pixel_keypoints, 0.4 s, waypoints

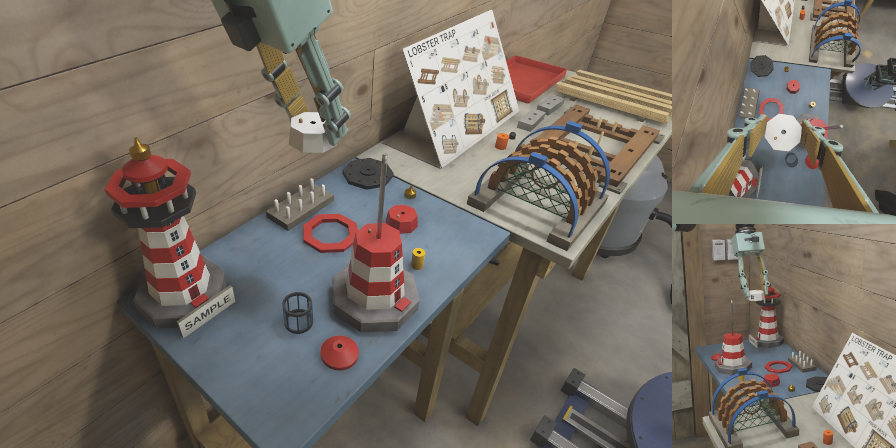R -31 -157 708, 24 52 82, 74 45 -50, 68. Camera 664, 0 -77 -64

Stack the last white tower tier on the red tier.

R492211443517313433534345421
